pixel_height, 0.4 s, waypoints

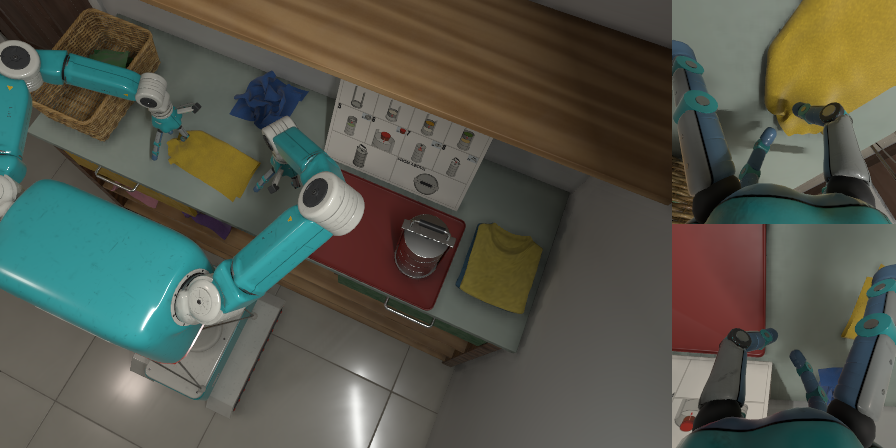R -125 1200 572, 1 100 0, -43 0 90, 24, tips 0 -19 123, 96 0 108, 0 19 123, -96 0 108. L -474 1292 752, 0 100 -1, 86 0 -51, 30, tips 0 22 123, 97 0 108, 0 -22 123, -96 0 109. Base. Camera 1330, 0 94 34, 100 0 0

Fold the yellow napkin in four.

R292177130500500500499i500500500m500500500r500500500 L182135061500500500501i500500500m500500500r500500501
